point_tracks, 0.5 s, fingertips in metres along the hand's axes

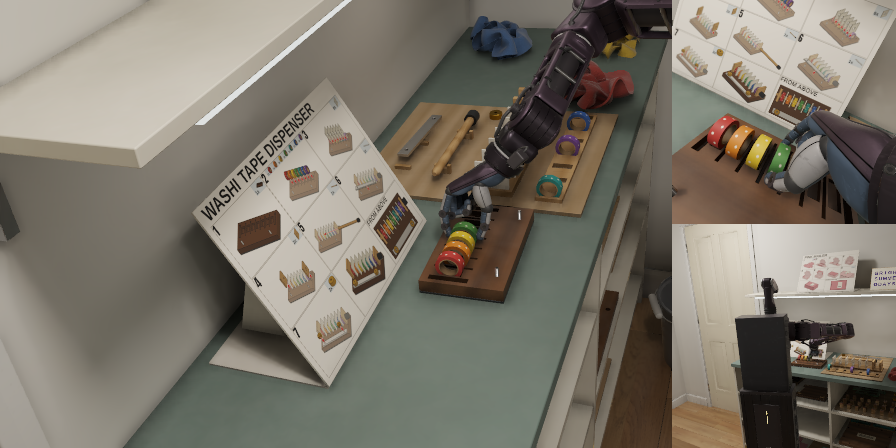R 203 12 1330, -2 98 21, -92 -11 38, 24, tips 12 13 104, 12 63 105, 5 38 54, -9 36 48, -18 35 44. Base. Camera 785, -14 -84 -53
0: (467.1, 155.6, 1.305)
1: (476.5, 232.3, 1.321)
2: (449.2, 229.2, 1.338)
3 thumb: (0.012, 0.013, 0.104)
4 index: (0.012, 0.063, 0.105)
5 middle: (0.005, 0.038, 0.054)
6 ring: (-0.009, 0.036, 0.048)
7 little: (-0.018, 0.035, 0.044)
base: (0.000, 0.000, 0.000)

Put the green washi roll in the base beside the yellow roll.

0: (466.9, 155.3, 1.305)
1: (477.5, 232.1, 1.321)
2: (448.1, 228.9, 1.339)
3 thumb: (0.012, 0.010, 0.104)
4 index: (0.013, 0.067, 0.105)
